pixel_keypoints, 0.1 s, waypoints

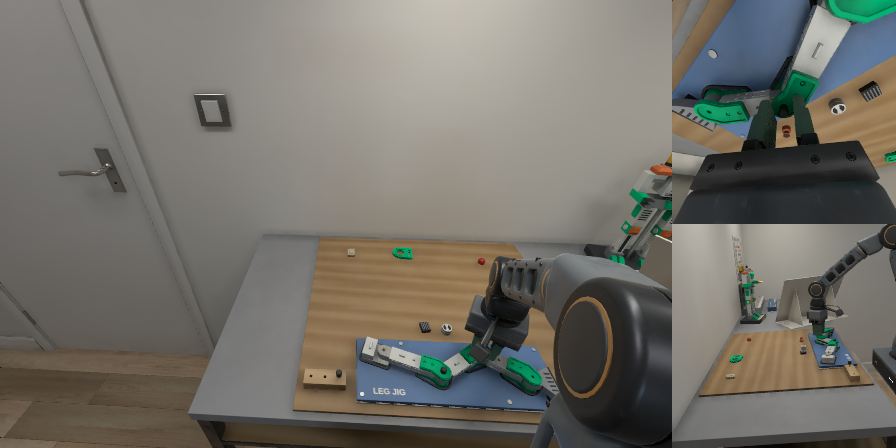R 305 249 617, 0 82 57, -86 -29 42, 24. Base. Camera 622, 0 -82 -57

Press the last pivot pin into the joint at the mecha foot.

R665613487658681486636666488 B500500500
